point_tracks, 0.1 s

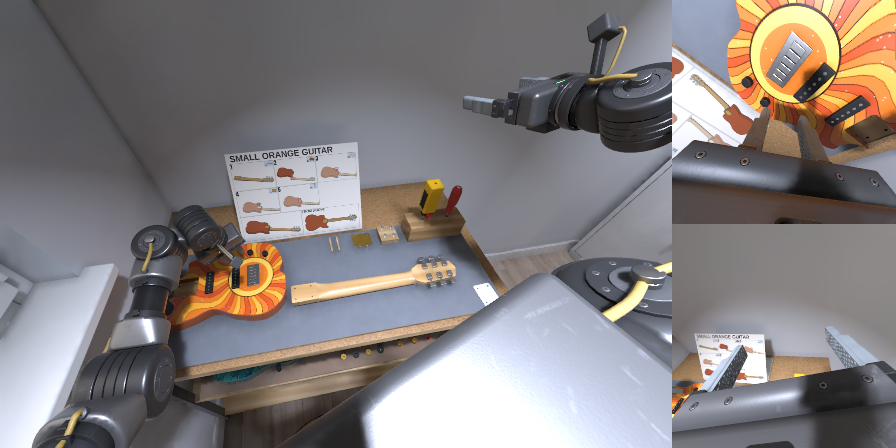R 292 -234 485, -30 -49 82, 93 -35 14, 110. L -291 86 763, 1 38 93, -82 54 -21, 38. Base. Camera 749, 0 -66 -75
0: (564.4, 100.3, 0.386)
1: (466.4, 102.8, 0.476)
2: (527.7, 82.6, 0.494)
10: (214.1, 239.9, 0.652)
11: (222.6, 259.3, 0.757)
12: (241.1, 247.7, 0.769)
base: (0.000, 0.000, 0.000)

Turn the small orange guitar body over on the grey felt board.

0: (565.2, 100.4, 0.386)
1: (466.9, 102.8, 0.475)
2: (528.3, 82.6, 0.493)
10: (208.7, 254.7, 0.628)
11: (216.2, 272.2, 0.732)
12: (237.5, 265.2, 0.741)
